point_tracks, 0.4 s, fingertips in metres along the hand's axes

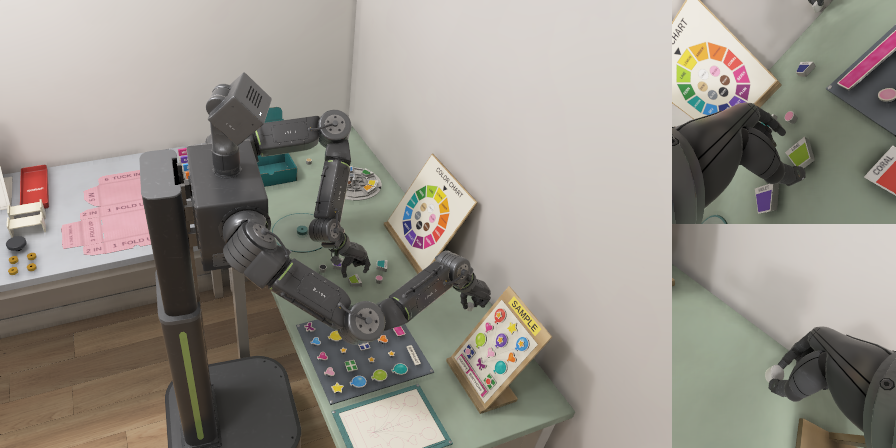R 375 224 1646, -5 77 63, 96 -13 24, 9, tips 13 23 104, 13 52 105, 5 38 53, -8 36 47, -19 35 43. L 57 143 1757, -5 77 64, -94 18 -29, 33, tips 13 -8 104, 13 -71 105, 5 -36 62, -8 -34 55, -18 -32 50. Base. Camera 1265, 5 -77 -64
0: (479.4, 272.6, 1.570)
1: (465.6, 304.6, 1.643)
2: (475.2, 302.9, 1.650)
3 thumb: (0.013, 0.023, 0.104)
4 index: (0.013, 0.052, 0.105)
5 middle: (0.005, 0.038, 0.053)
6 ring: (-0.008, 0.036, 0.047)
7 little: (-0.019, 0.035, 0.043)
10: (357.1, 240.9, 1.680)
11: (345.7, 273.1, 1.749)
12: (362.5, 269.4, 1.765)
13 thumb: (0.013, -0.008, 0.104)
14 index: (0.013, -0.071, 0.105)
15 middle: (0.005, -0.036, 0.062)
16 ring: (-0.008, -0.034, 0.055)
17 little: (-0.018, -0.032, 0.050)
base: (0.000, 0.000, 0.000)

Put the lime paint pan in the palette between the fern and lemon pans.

0: (479.3, 272.5, 1.570)
1: (467.1, 304.2, 1.644)
2: (473.7, 303.0, 1.649)
3 thumb: (0.014, 0.035, 0.101)
4 index: (0.015, 0.041, 0.102)
7 little: (-0.018, 0.034, 0.043)
10: (357.0, 242.2, 1.683)
11: (345.6, 274.3, 1.752)
12: (362.5, 270.7, 1.767)
13 thumb: (0.013, -0.007, 0.104)
15 middle: (0.005, -0.036, 0.061)
16 ring: (-0.008, -0.034, 0.054)
17 little: (-0.018, -0.033, 0.049)
